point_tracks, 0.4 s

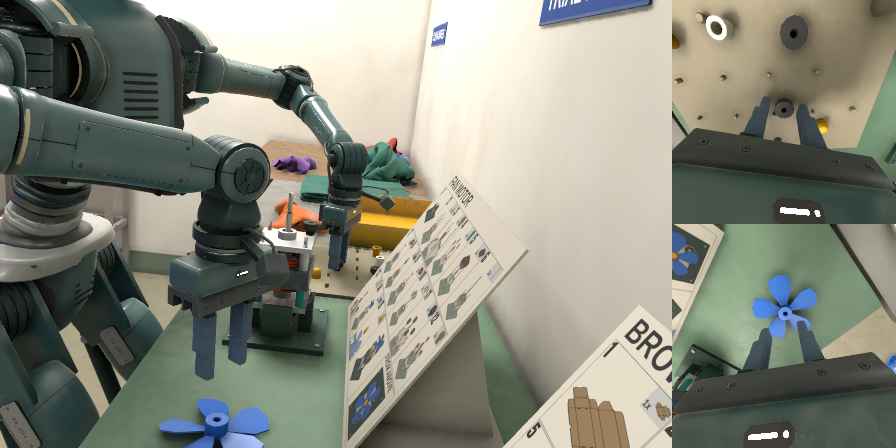R -124 146 642, -10 96 28, -60 16 -78, 36. L 3 73 1202, -10 96 27, -33 22 -92, 38. Base. Camera 421, 11 -96 -27
0: (225.7, 253.1, 0.609)
1: (239.6, 349.0, 0.664)
2: (200.3, 366.9, 0.620)
10: (343.0, 201.8, 1.170)
11: (331.9, 263.1, 1.176)
12: (341.2, 255.2, 1.229)
base: (0.000, 0.000, 0.000)

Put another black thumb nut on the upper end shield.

0: (225.7, 252.9, 0.609)
1: (239.5, 348.8, 0.664)
2: (200.3, 366.6, 0.620)
10: (343.0, 201.6, 1.170)
11: (335.1, 260.3, 1.193)
12: (338.3, 257.6, 1.211)
